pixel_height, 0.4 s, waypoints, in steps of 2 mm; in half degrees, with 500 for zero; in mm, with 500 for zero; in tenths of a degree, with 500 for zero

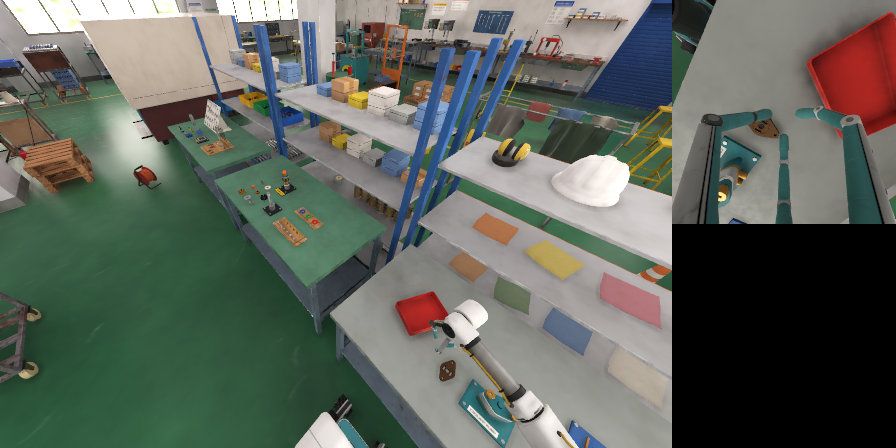R 430 1014 304, 0 100 0, 68 0 73, 42, tips 0 -27 199, 24 13 199, -23 14 199. Base. Camera 1987, 0 71 71, 100 0 0

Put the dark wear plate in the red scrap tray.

R452361452500510500499t500501500i500500500m500500500 B500500500
